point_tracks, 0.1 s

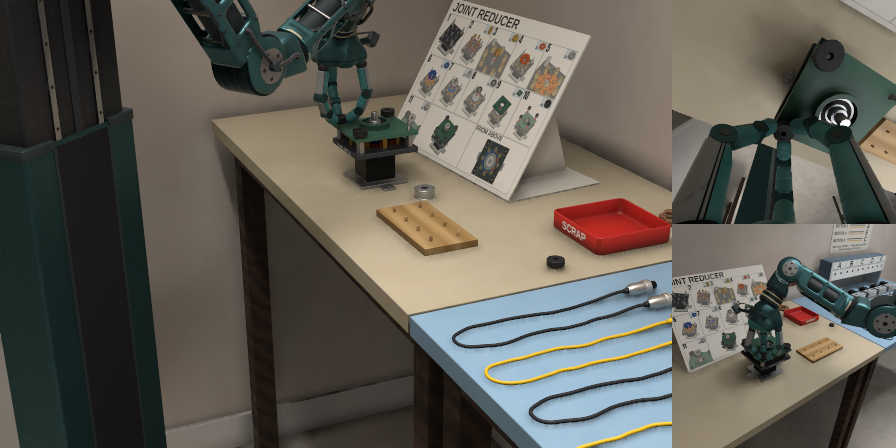R 8 -195 1835, 3 93 37, 30 35 -89, 18, tips 0 -18 151, 15 9 152, -15 9 152. Base. Camera 1477, -3 -93 -38
0: (337.7, 46.7, 1.791)
1: (336.1, 110.8, 1.853)
2: (342.7, 116.3, 1.818)
3: (0.000, -0.018, 0.151)
4: (0.015, 0.009, 0.152)
5: (-0.015, 0.009, 0.152)
base: (0.000, 0.000, 0.000)

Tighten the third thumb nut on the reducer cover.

0: (337.8, 46.3, 1.790)
1: (340.4, 111.2, 1.846)
2: (338.3, 114.8, 1.825)
3: (0.000, 0.005, 0.139)
4: (-0.012, -0.008, 0.132)
5: (0.014, -0.008, 0.131)
